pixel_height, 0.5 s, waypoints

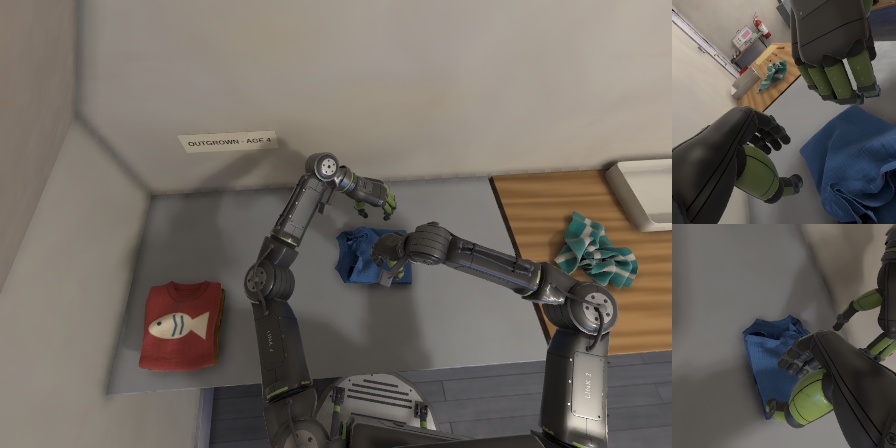R 136 773 278, 17 97 -19, -63 26 73, 42, tips 15 18 124, 21 75 125, 4 75 125, -12 76 122, -27 78 109. L 112 774 435, 23 97 -3, -96 23 15, 42, tips 15 -18 124, 21 -75 126, 4 -75 126, -13 -76 122, -27 -77 109. Base. Camera 920, 0 89 46, 100 0 0

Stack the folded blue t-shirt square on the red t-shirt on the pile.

R414281149509544511501t500500500i500500500m500500500r500500500l499499501 L388212147502502514501t500500500i500499500m500499500r500500500l499501500 B500500500
